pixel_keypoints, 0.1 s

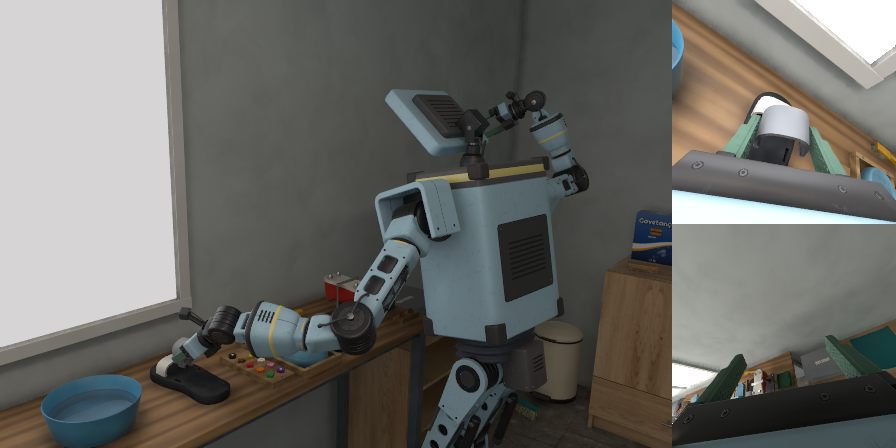R 540 -353 2087, -77 38 51, 62 23 75, 110. L -391 330 1476, -62 43 65, 49 -44 75, 64. Base. Camera 1544, 1 -98 -22

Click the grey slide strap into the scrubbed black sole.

R674333500 L374677506362686502339703506 B500500500
